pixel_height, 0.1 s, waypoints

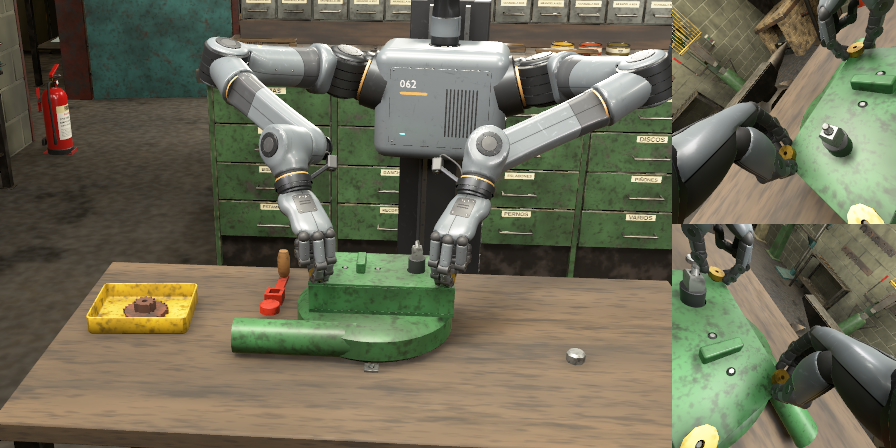R -32 626 1326, 0 100 0, 40 0 -92, 20, tips 17 28 124, 25 64 125, 6 63 125, -13 40 66. L 191 626 1309, 0 100 0, 50 0 86, 20, tips 17 -28 124, 25 -65 126, 6 -64 125, -13 -40 67. Base. Camera 763, 0 38 93, 100 0 0

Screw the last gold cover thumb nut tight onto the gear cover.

R315268137500509500484t503523491i499491496m500492495r500500498 L447273136500509500482t504465484i499516493m500514492r500500498 B500500500
